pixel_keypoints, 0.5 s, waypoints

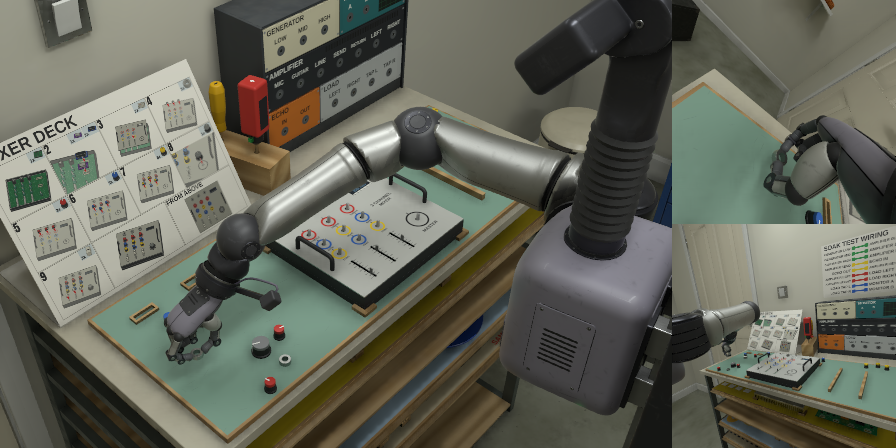R -207 196 1211, 0 77 64, -84 35 -42, 7, tips 14 25 90, 15 52 92, 5 37 54, -8 35 49. Base. Camera 970, 0 -77 -64

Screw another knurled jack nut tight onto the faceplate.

R415476576425559571415568572t501506497i501494497m500500499r500500500 B500500500
